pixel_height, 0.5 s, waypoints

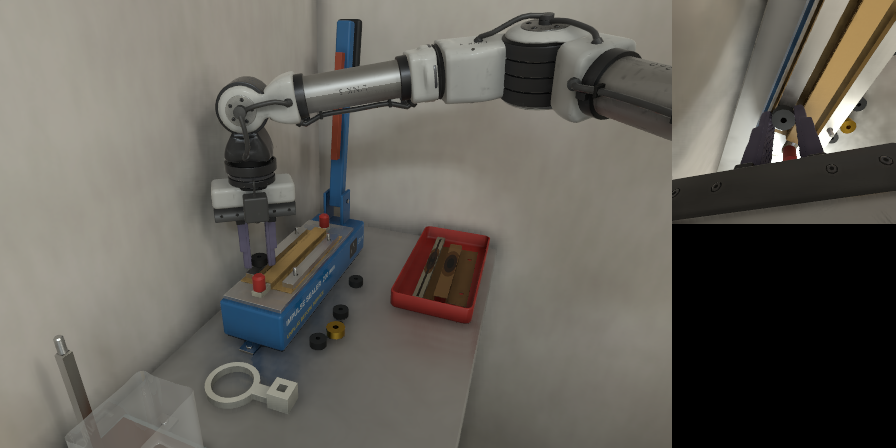R -115 331 580, 0 100 0, 97 0 24, 24. Base. Camera 428, 0 43 90, 100 0 0

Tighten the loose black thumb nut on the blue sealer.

R258256097501621501490 B500500500
